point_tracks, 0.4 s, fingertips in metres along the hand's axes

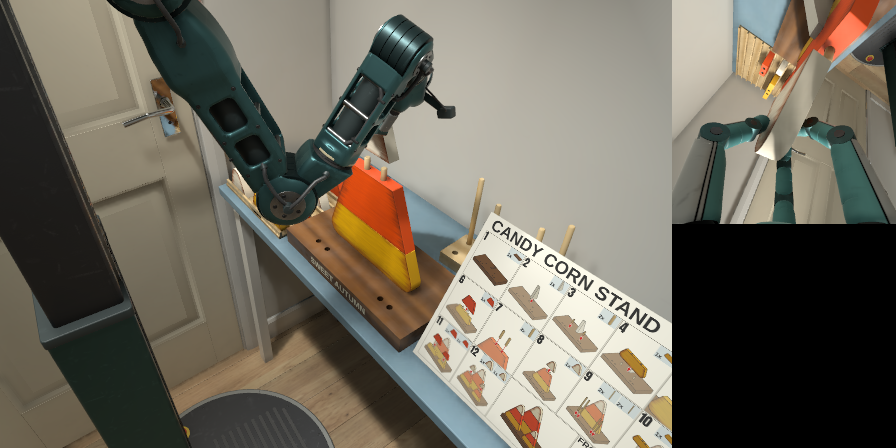R 60 -195 889, -36 27 89, -80 41 -44, 23, tips 0 -28 152, 14 8 151, -14 8 150. Base. Camera 780, -2 -78 -63
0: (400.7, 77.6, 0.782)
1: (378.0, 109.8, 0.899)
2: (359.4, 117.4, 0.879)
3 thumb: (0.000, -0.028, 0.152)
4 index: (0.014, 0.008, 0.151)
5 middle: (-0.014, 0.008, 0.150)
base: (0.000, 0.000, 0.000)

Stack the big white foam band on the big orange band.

0: (405.3, 89.4, 0.763)
1: (378.5, 121.9, 0.877)
2: (366.1, 127.2, 0.865)
3 thumb: (0.000, -0.011, 0.146)
4 index: (0.011, -0.002, 0.147)
5 middle: (-0.012, -0.002, 0.148)
